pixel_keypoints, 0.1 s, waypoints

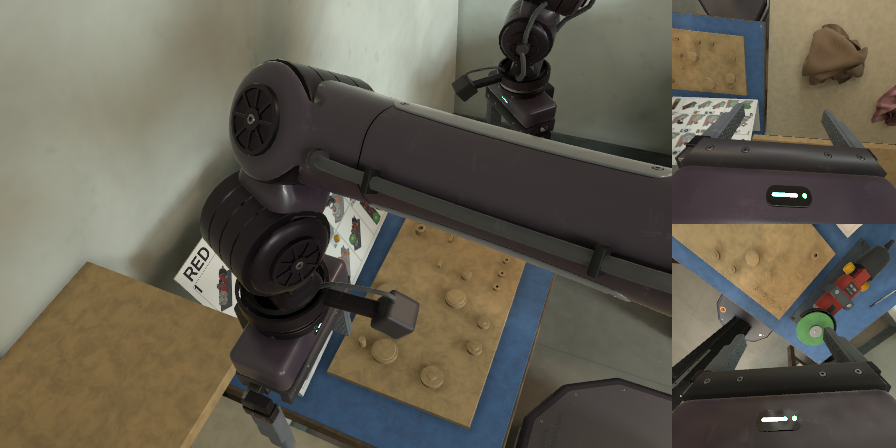R 274 -113 922, 12 65 75, -33 -68 65, 110. L -21 140 545, 12 65 75, -42 72 -55, 110. Base. Camera 898, -12 -65 -75

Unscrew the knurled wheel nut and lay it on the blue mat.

R684292520670429523680346514 L454619499443823499506640500 B501501500
